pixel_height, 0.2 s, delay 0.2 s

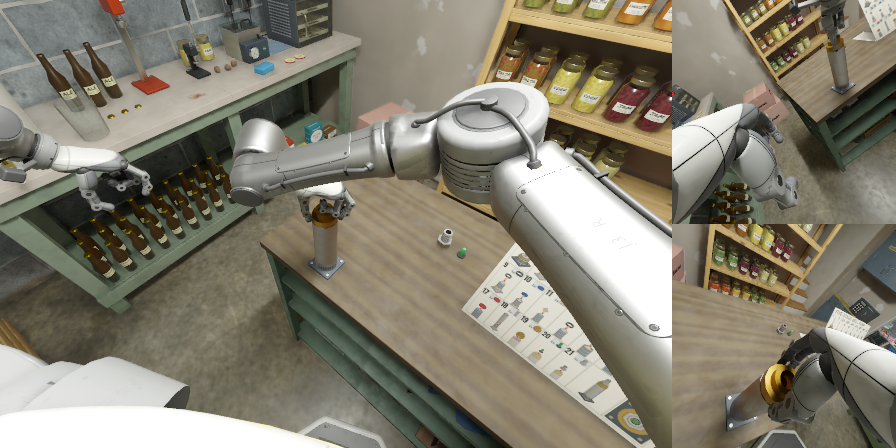R -23 494 449, 0 100 1, 99 0 17, 55, tips 12 12 134, 27 83 136, 7 85 135, -11 45 62. L -461 456 454, 5 100 -6, -73 0 -68, 37, tips 13 -14 128, 16 -88 129, 7 -47 80, -11 -43 71. Base. Camera 708, 0 76 65, 100 0 0

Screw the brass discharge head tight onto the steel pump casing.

R325213214500483499505t499497500i500504500m500504500r500500501 L127199252500500500500t500500500m500500500r500500499
